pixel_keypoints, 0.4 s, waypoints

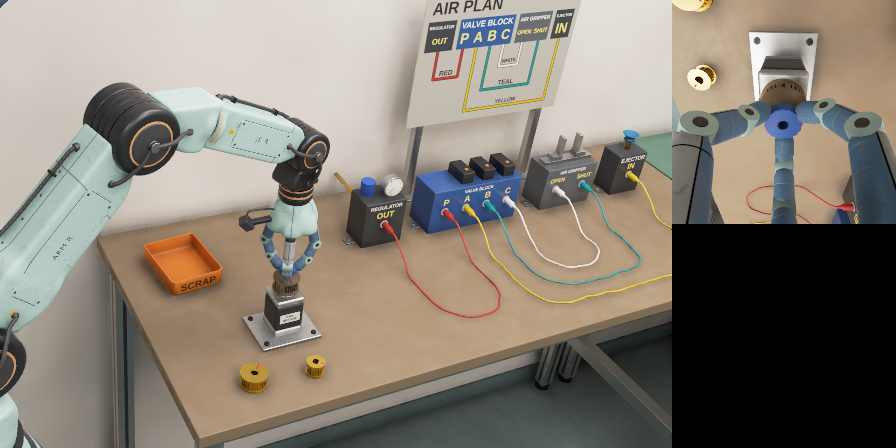R -87 76 1698, -11 82 56, 3 -56 83, 25, tips 0 -21 146, 17 10 146, -18 11 146. Base. Camera 2031, 11 -83 -55

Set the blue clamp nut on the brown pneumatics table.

R457479500457567506445555494t500512495i486491493m515491493 B500500500
